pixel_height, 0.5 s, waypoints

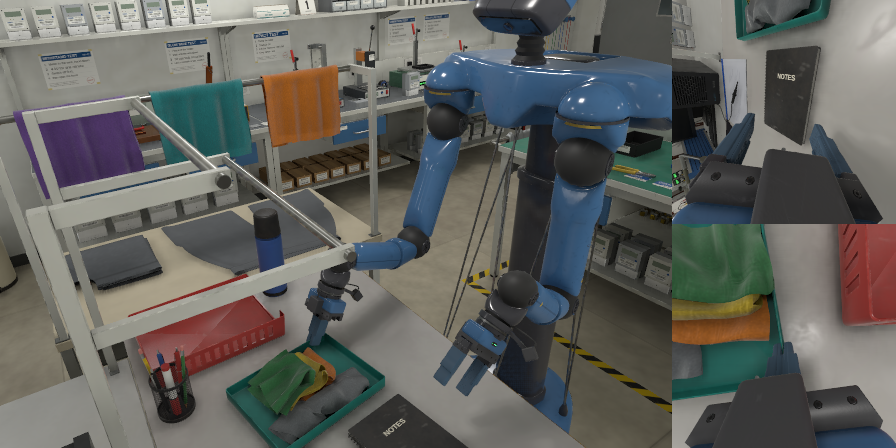R -98 812 976, -35 89 -30, -65 0 76, 3. L 196 721 721, -60 71 -37, 60 71 37, 80. Base. Camera 834, -2 45 89, 100 5 0

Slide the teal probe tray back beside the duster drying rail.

R277364023500501501497 L453381113 B500500500
